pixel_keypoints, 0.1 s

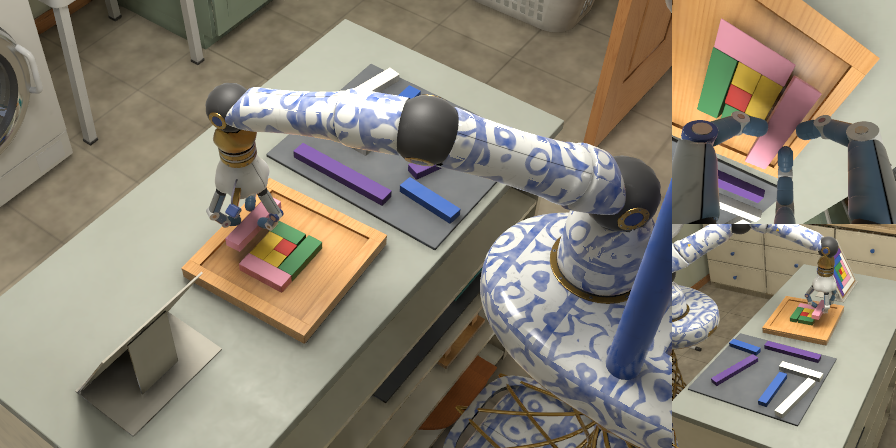R -148 -9 1661, 5 67 74, -82 -39 41, 32, tips 0 -28 134, 19 12 133, -18 12 133. Base. Camera 1315, -1 -66 -75

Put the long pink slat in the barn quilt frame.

R401425501417506503400494499t500505498i500497499m500496499
